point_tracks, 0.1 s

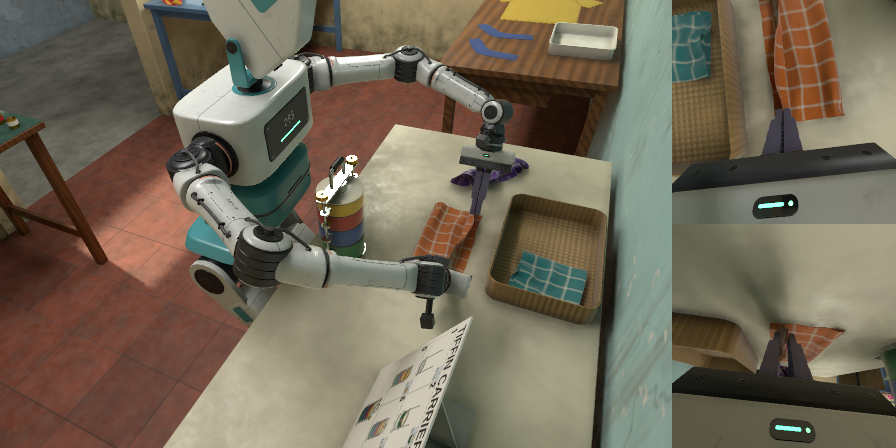R 257 123 1085, 36 9 93, -89 -25 37, 14. L 376 -38 1255, -11 93 34, -91 -23 36, 2. Base. Camera 855, -6 -75 -66
0: (437.7, 276.7, 0.974)
1: (452.8, 277.9, 1.079)
2: (438.6, 273.6, 1.092)
10: (484.3, 165.2, 1.214)
11: (470.6, 207.9, 1.259)
12: (478.7, 209.7, 1.251)
base: (0.000, 0.000, 0.000)

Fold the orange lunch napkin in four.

0: (439.8, 277.2, 0.972)
1: (458.1, 279.5, 1.075)
2: (437.0, 273.2, 1.093)
10: (486.0, 165.6, 1.213)
11: (466.9, 207.1, 1.262)
12: (485.7, 211.3, 1.245)
